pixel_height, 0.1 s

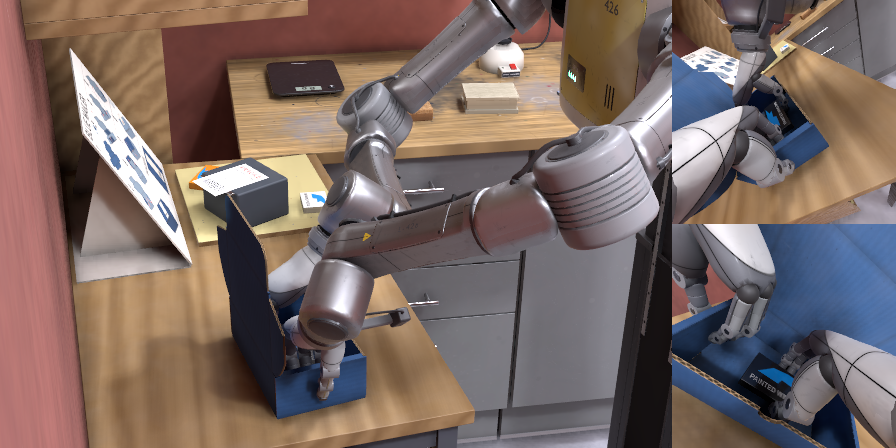R -70 889 1282, 0 100 0, -93 0 -36, 47, tips 13 18 134, 25 81 135, 7 81 135, -12 82 131. L -29 875 1161, 0 100 0, 35 0 -94, 4, tips 17 -42 133, 25 -61 135, 7 -62 134, -11 -62 130. Base. Camera 911, 0 47 88, 100 1 0

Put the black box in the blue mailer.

R292345019500500500487t500500499i500501500m500501500r500501500 L320390030500500500496t493471486i498515494m499507497r500504499 B500500500
